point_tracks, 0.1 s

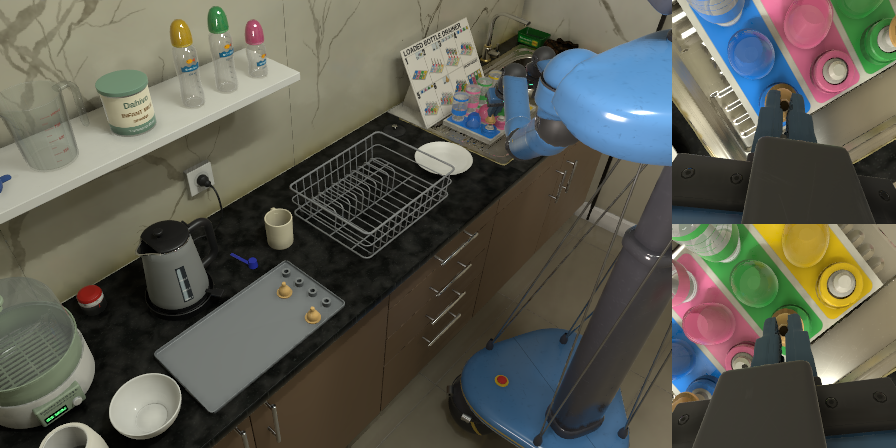R 671 -479 2114, -12 36 92, 96 -19 20, 9. L 561 -402 2029, -5 34 94, 99 -8 8, 9. Base. Camera 1152, -1 -75 -66
0: (529.1, 75.3, 2.003)
1: (511.4, 95.2, 2.111)
2: (518.4, 94.1, 2.117)
10: (502.7, 91.9, 1.916)
11: (495.6, 110.4, 2.030)
12: (487.9, 111.0, 2.027)
base: (0.000, 0.000, 0.000)

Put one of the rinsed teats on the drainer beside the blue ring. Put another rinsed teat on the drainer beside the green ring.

0: (529.0, 76.1, 2.004)
1: (511.5, 95.8, 2.113)
2: (518.1, 94.8, 2.118)
10: (502.7, 92.8, 1.917)
11: (495.4, 111.2, 2.031)
12: (488.2, 111.7, 2.028)
